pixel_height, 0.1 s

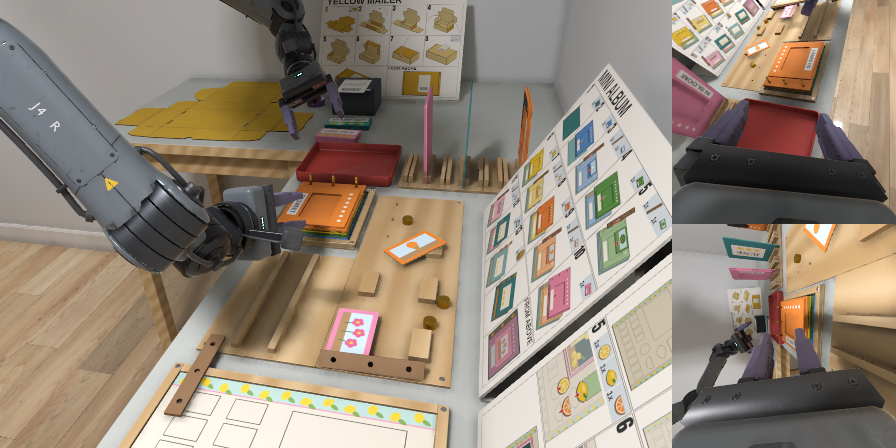R -85 374 665, 47 31 83, 6 92 -38, 32. L -60 357 1003, 23 55 -80, -91 40 2, 94. Base. Camera 463, -3 52 86, 100 5 0

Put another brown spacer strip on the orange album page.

R289216090479475495500 L315120107 B500500500
